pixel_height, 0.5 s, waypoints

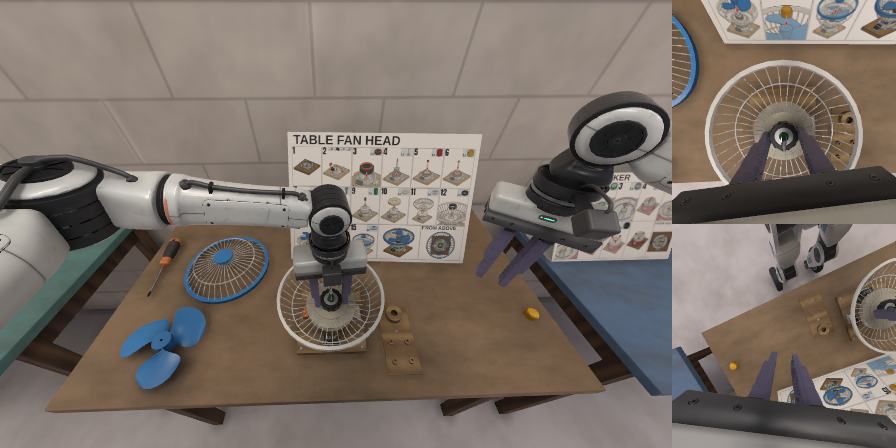R 288 346 239, 0 100 0, -86 0 51, 26. L -11 471 257, 0 100 0, 99 0 12, 51. Base. Camera 574, 0 68 73, 100 0 0

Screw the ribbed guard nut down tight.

R492272229 L330297103501625500490 B500500500
